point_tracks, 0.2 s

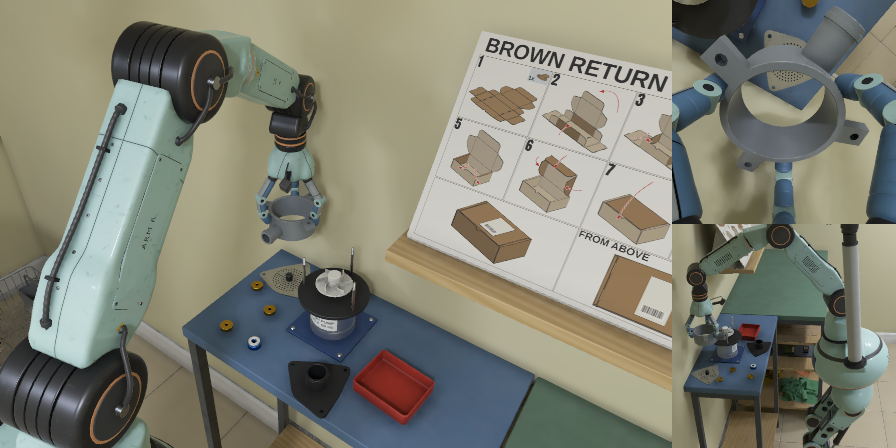R -90 -27 1084, -3 81 58, -85 -33 41, 91, tips 0 -55 147, 46 26 147, -46 26 147. Base. Camera 834, 4 -80 -59
0: (289.9, 158.0, 1.013)
1: (313.5, 218.7, 1.061)
2: (269.3, 201.2, 1.107)
3: (0.000, -0.055, 0.147)
4: (0.046, 0.026, 0.147)
5: (-0.046, 0.026, 0.147)
base: (0.000, 0.000, 0.000)

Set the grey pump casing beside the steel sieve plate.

0: (285.7, 173.6, 1.049)
1: (305.7, 230.3, 1.100)
2: (268.7, 215.0, 1.140)
3: (0.000, -0.032, 0.144)
4: (0.015, 0.009, 0.139)
5: (-0.015, 0.009, 0.140)
